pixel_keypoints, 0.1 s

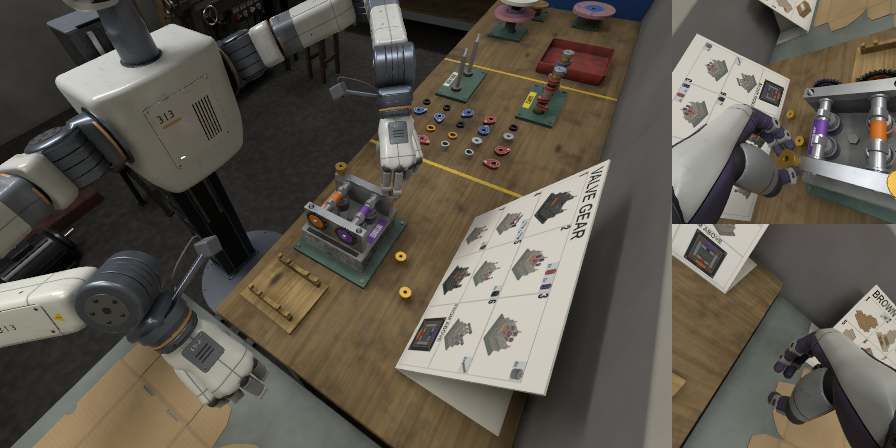R -138 225 492, 6 59 80, 83 42 -37, 24, tips 15 27 124, 23 66 126, 7 67 125, -9 40 66, -21 39 59. L 107 -81 664, 7 59 81, -7 -80 59, 18, tips 15 -30 125, 24 -63 125, 6 -63 126, -10 -42 56, -22 -42 51. Camera 657, -6 -59 -80

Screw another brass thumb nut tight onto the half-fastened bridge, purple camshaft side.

R383684501399703502421731499t500500500i500500500m500500500l500500499 L556371502552435494550447509t499488497i500504499m500507498r500500500l500500500
